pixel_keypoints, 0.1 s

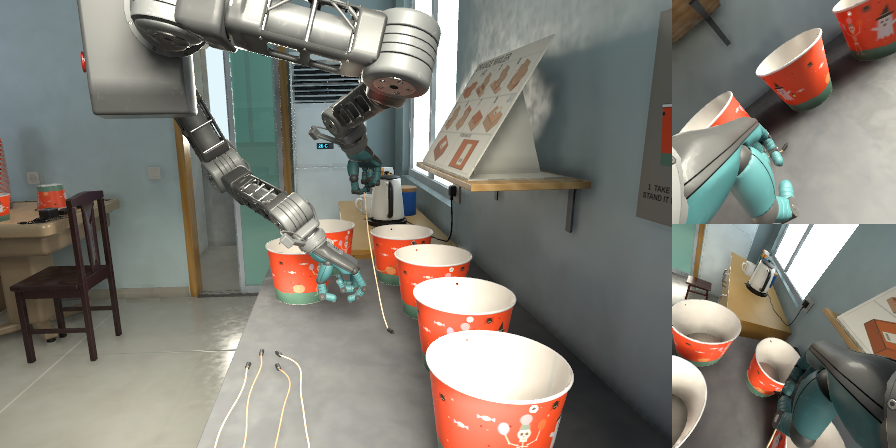R 66 -69 1127, 3 97 23, 55 -20 81, 0, tips 18 38 105, 19 54 107, 7 45 63, -10 43 56. L 13 172 987, 3 98 22, -100 1 7, 12, tips 17 -28 106, 17 -66 108, 7 -44 74, -10 -40 66. Base. Camera 453, -2 -98 -21

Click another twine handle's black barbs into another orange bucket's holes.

Rt502515494i505481482m500500500r500500500 Lt499500500i500500500m500500500r500500500 B500500500
